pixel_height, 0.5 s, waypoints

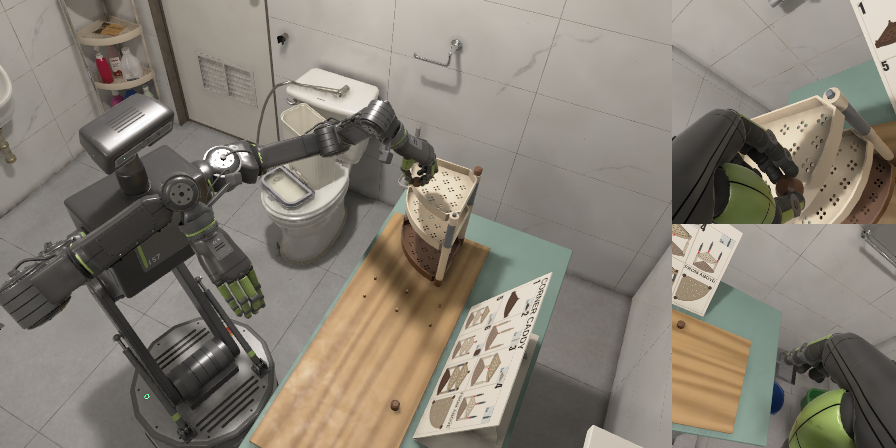R -183 886 624, 0 100 0, 72 0 -70, 96, tips 15 -12 123, 21 106 124, 4 106 125, -13 107 122, -28 104 102. L 209 990 1027, 4 100 7, -100 3 4, 13, tips 15 -34 124, 21 -61 125, 4 -63 125, -13 -56 122, -28 -58 109. Base. Camera 1338, 0 75 66, 100 0 0

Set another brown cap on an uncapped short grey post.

R238285452 L418147355501486501487t500490497i499503499m500506498r500500500 B500500500
